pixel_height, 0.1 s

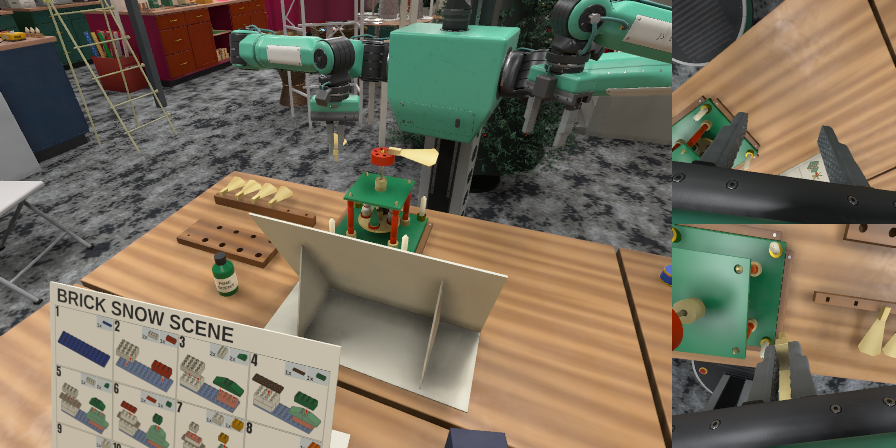R -10 375 863, 0 100 -3, -100 0 10, 11. L 412 294 723, 0 100 0, 36 0 -93, 70. Base. Camera 606, -2 57 82, 100 3 0

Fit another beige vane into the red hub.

R356131276502487500489 L543132312 B500500500
